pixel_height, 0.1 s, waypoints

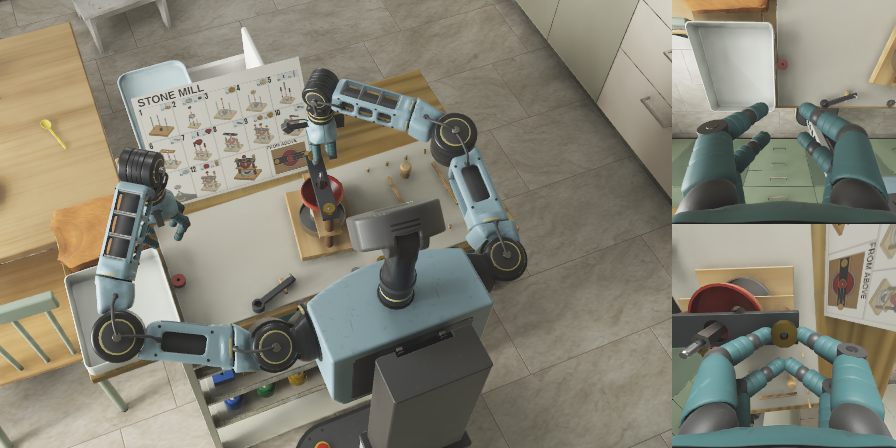R -26 1457 1164, 0 100 0, -22 0 98, 21, tips 18 -18 130, 19 19 130, -19 7 126, -19 -5 126. L -347 1349 869, 1 100 0, 93 -1 37, 31, tips 19 23 131, 19 -24 131, -19 -24 131, -19 24 131. Base. Camera 1649, 0 83 55, 100 -1 0

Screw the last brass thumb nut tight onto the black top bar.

R320156193500573500486t500514495i500478491m500491496r500507496 L163232300500500500501t500500500i500500500m500500500r500500500 B500500500
